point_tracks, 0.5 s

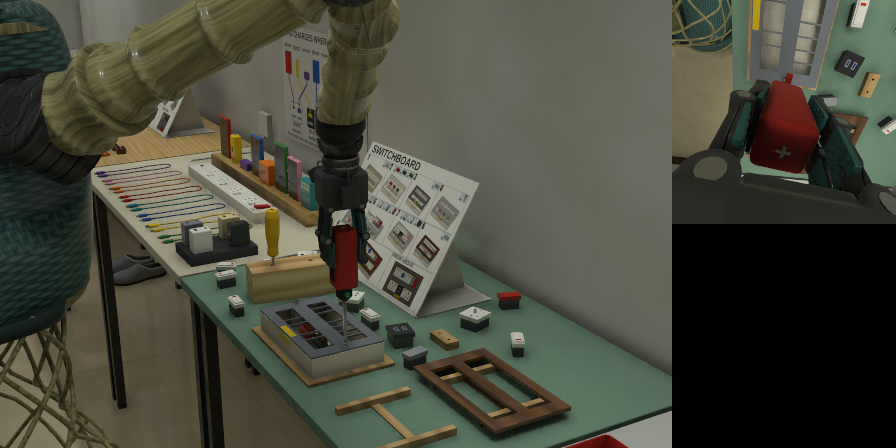R 12 48 1589, 2 95 33, 95 -13 29, 42. Base. Camera 789, -2 -95 -32
0: (340.2, 184.1, 1.550)
1: (324.9, 253.0, 1.580)
2: (358.5, 248.2, 1.598)
base: (0.000, 0.000, 0.000)

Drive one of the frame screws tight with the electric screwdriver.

0: (340.6, 185.5, 1.550)
1: (328.3, 253.8, 1.583)
2: (356.1, 249.8, 1.597)
